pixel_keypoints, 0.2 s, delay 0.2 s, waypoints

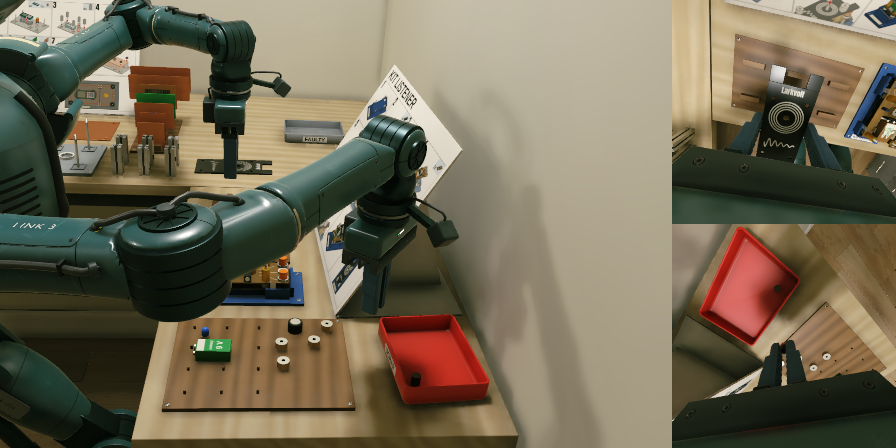R 47 96 887, -8 88 47, -49 37 -79, 8. L -179 -103 1202, -7 88 46, 9 47 -88, 57. Base. Camera 584, 7 -89 -46

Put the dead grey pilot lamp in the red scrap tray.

R610530476596649475596663478 L395308500394421502396397498 B500500500
